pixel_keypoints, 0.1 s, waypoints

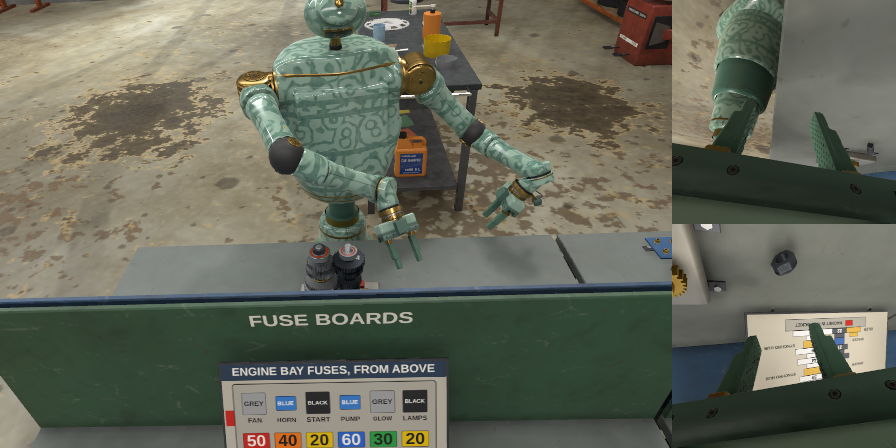R 200 101 1317, 35 94 -4, 90 -32 30, 52. L 491 -15 1541, -54 64 54, -9 60 -80, 57. Base. Camera 1018, -5 -80 -60

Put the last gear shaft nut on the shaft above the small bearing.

R560515525571580520589562527 L678454499653502500649481500 B500500500
